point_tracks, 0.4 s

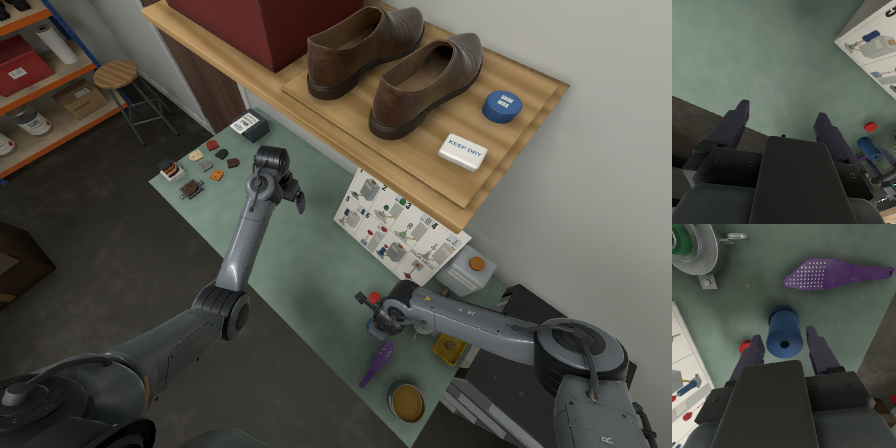R 133 317 829, 0 44 90, -53 76 -37, 61. L -157 -65 838, 0 44 90, 93 33 -16, 94. Base. Camera 934, 0 -44 -90
0: (383.4, 319.3, 0.721)
1: (382.9, 312.0, 0.844)
2: (370.8, 335.3, 0.814)
10: (278.6, 180.8, 0.729)
11: (302.1, 208.4, 0.828)
12: (270.0, 196.9, 0.847)
base: (0.000, 0.000, 0.000)

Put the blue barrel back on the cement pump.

0: (383.3, 319.3, 0.723)
1: (381.0, 315.6, 0.842)
2: (372.8, 331.5, 0.821)
